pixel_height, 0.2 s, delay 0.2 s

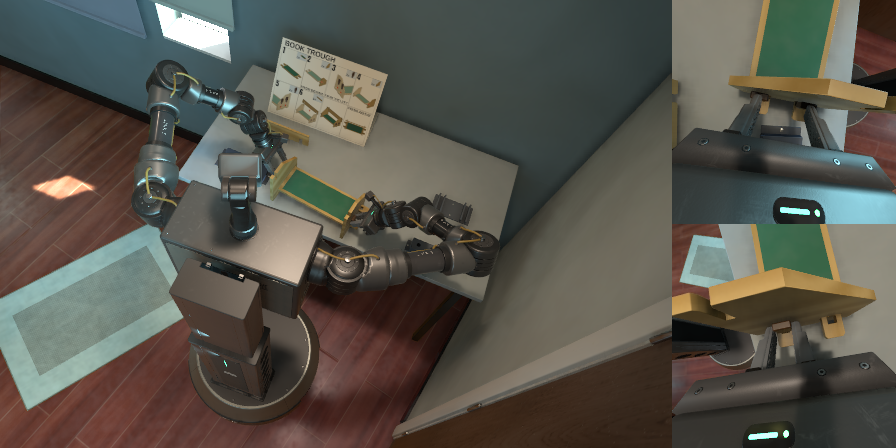R 227 1504 807, -52 80 30, 49 0 87, 22. L -49 1489 1000, 42 88 -23, -49 1 -87, 60. Base. Camera 1569, 9 88 46, 99 -10 0

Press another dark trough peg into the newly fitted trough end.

R355221056499500499478 L279166078500500500501 B500500500
